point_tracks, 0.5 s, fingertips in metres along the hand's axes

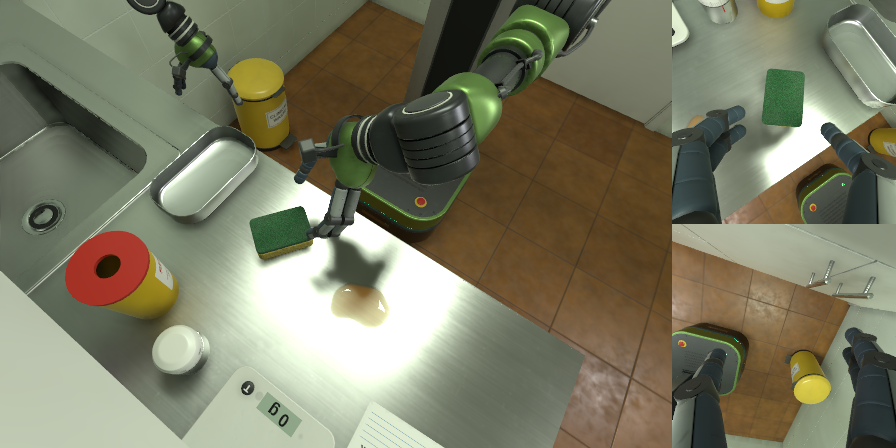R -313 -321 864, -8 47 88, -97 -23 4, 126, tips 0 -75 146, 12 74 147, -12 74 147. L -39 -33 537, -53 52 67, -32 -86 41, 83, tips 0 50 146, 12 -50 147, -12 -50 147. Camera 1467, 3 -44 -90
0: (194.2, 47.9, 0.758)
1: (236.3, 98.7, 0.861)
2: (179.2, 85.9, 0.866)
3 thumb: (0.000, -0.075, 0.146)
4 index: (0.012, 0.074, 0.147)
5 middle: (-0.012, 0.074, 0.147)
10: (354.2, 149.8, 0.456)
11: (300.4, 174.3, 0.558)
12: (319.8, 230.5, 0.516)
13 thumb: (0.000, 0.050, 0.146)
14 index: (0.012, -0.050, 0.147)
15 middle: (-0.012, -0.050, 0.147)

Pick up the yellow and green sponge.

0: (194.3, 48.1, 0.758)
1: (236.3, 98.9, 0.861)
2: (179.2, 86.0, 0.867)
10: (328.2, 180.0, 0.498)
11: (282.5, 197.1, 0.600)
12: (299.3, 252.1, 0.557)
13 thumb: (0.000, 0.052, 0.146)
14 index: (0.012, -0.051, 0.147)
15 middle: (-0.012, -0.051, 0.147)
